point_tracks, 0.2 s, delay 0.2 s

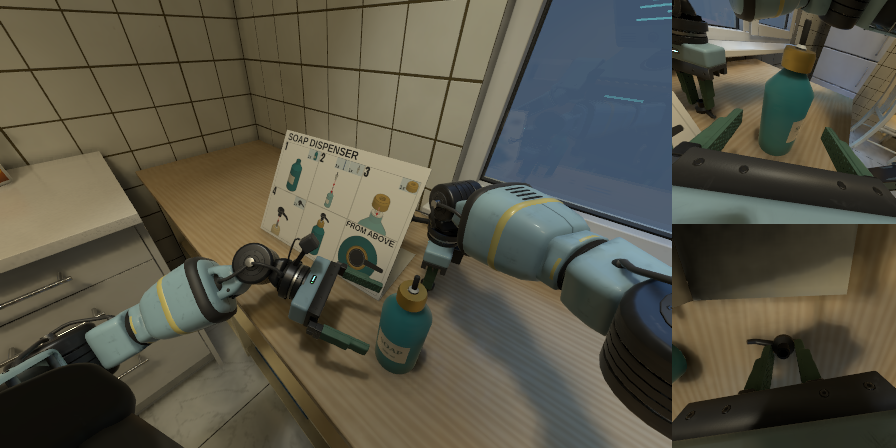R 216 124 576, -1 80 60, 47 -53 71, 30. L 55 150 420, 92 38 -9, -31 57 -76, 110. Base. Camera 472, 0 -80 -60
0: (442.2, 237.0, 0.504)
1: (426.2, 284.3, 0.559)
2: (430.7, 269.7, 0.594)
10: (302.7, 283.6, 0.431)
11: (358.2, 348.9, 0.371)
12: (374.7, 283.1, 0.469)
base: (0.000, 0.000, 0.000)

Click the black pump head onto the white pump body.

0: (442.4, 237.0, 0.504)
1: (427.8, 279.7, 0.569)
2: (429.5, 273.8, 0.583)
